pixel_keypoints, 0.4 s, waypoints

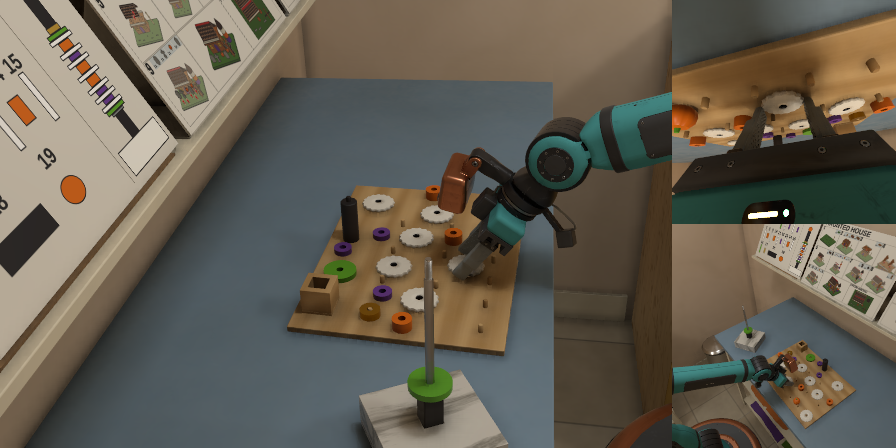R 193 52 1268, -49 65 57, -25 52 -81, 53. Camera 1564, -7 -85 -52

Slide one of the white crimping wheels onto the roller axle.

R676461495629525493624559499
